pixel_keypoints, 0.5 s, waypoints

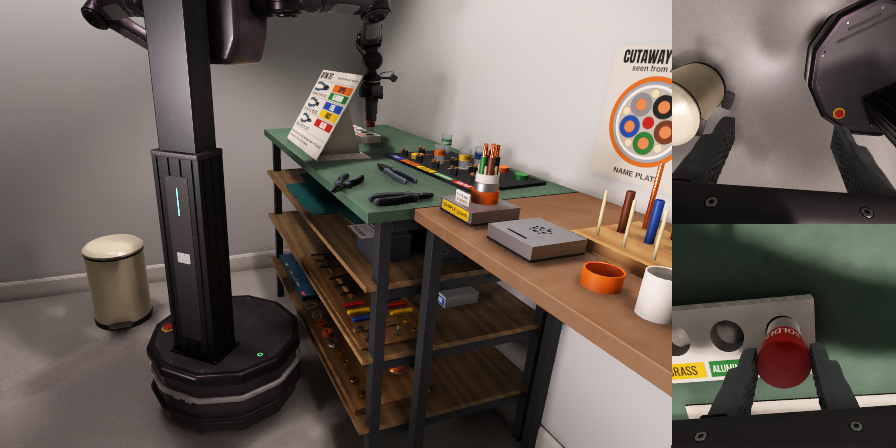R 136 -413 1794, 0 93 36, 33 34 -88, 40. L -546 -322 1714, -2 94 35, 60 29 -74, 75. Base. Camera 1187, 2 -94 -35

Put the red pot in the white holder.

R535295502531341500536344505 L349319500357372500348366500 B500500500
